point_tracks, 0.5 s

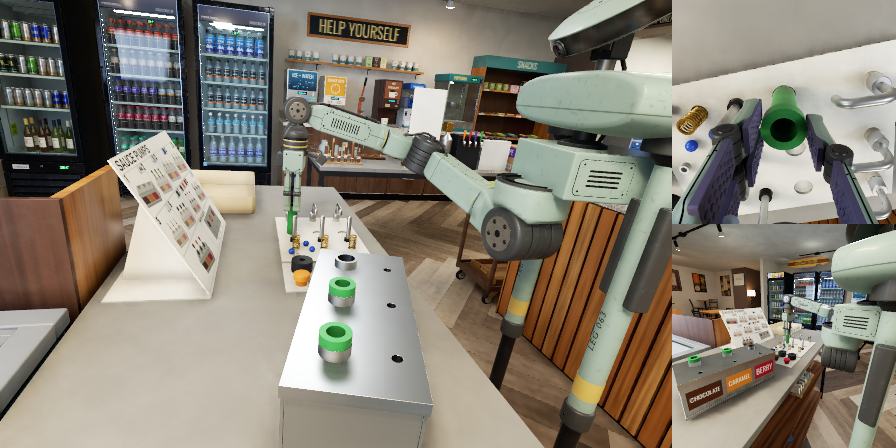R -119 -60 1026, -8 94 34, 0 -34 94, 35. Base. Camera 397, 8 -94 -34
0: (293.8, 158.1, 0.986)
1: (290.7, 204.2, 1.000)
2: (293.0, 198.6, 1.052)
base: (0.000, 0.000, 0.000)

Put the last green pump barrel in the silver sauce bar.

0: (294.2, 149.5, 0.978)
1: (291.9, 194.3, 1.009)
2: (292.7, 192.4, 1.028)
